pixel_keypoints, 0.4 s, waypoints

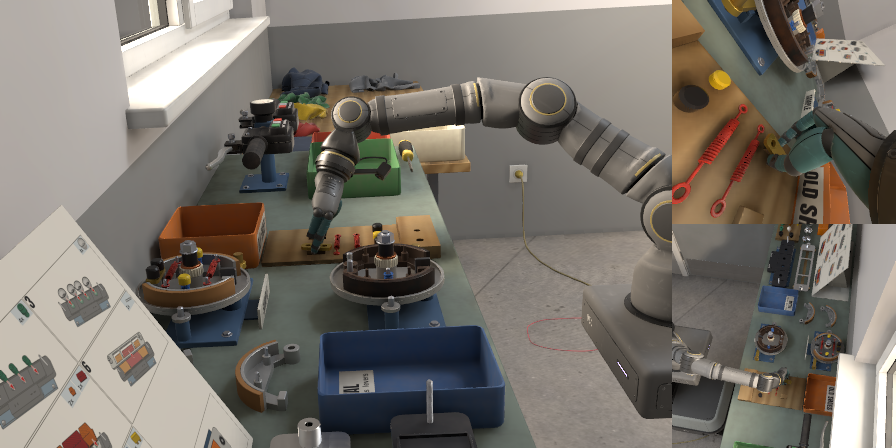R -31 33 1218, -26 89 39, -21 34 -92, 7, tips 13 25 105, 13 52 106, 6 38 53. Base. Camera 463, -5 -94 -34

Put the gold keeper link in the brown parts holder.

R499429500482523502478534498t500496500i500504500m500500501 B500500500
